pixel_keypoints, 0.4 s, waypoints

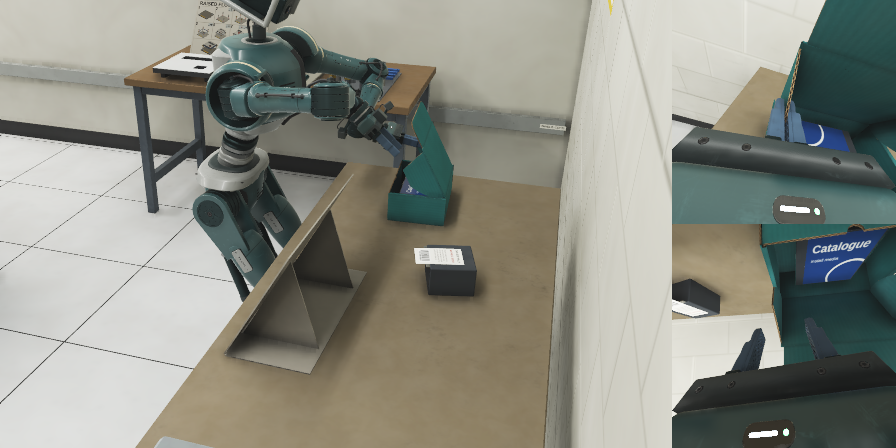R 164 -208 2020, 71 69 14, 17 -35 92, 57. L 265 -242 2224, 96 28 -8, -19 43 -88, 2. Base. Camera 1757, 1 -89 -46

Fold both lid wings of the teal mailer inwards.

R533308495561361496556357502 L548364500585382502586379499 B500500500
